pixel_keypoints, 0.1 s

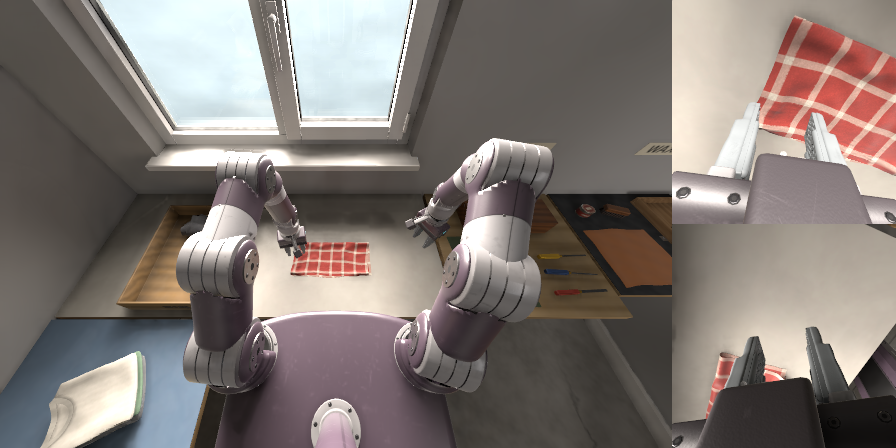R 304 53 792, 0 57 82, 50 71 -50, 40. L -154 102 866, 0 57 82, 98 -16 11, 44. Base. Head 0 55. Camera 1654, 0 -57 -82

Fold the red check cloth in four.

R596491500579512500590531500 L454512506468536502451537508 B500500500
